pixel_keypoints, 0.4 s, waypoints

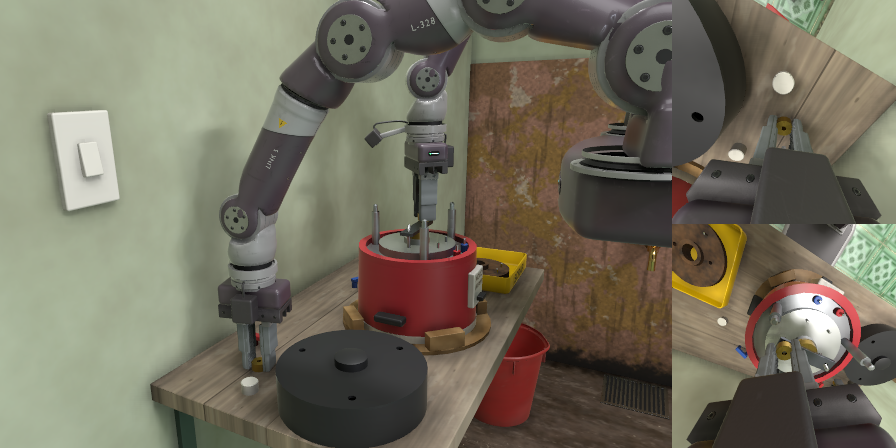R 156 -21 904, 4 97 25, 13 25 -96, 21. L -115 202 771, 2 97 26, -96 -5 26, 21. Base. Camera 402, -3 -97 -25

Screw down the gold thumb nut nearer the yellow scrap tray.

R587378499583476505592485494 L418587499416698496429700503 B500500500
